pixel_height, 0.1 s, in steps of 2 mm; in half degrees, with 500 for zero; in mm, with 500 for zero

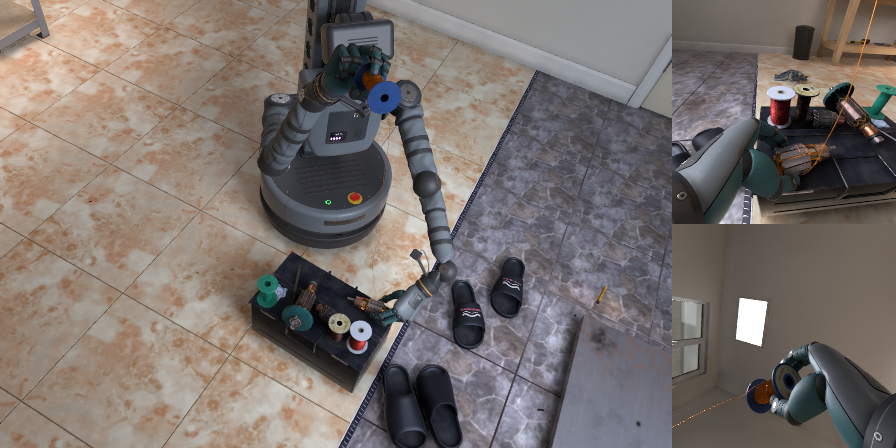R 130 602 796, 21 -36 -91, 34 -84 42, 27, tips 16 24 123, 24 70 125, 7 63 125, -10 43 55, -22 42 50. L 276 1404 818, -62 76 20, 35 4 94, 34, tips 16 -21 125, 24 -71 126, 6 -68 126, -10 -43 56, -22 -42 51. Camera 1595, 9 78 62, 99 -11 0

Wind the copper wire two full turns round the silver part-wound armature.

R372080496500500500485t502526493i498485496m499489496r500500500l500500500 L378309095500500500485t502463488i498520494m499517493r500501500l501501501
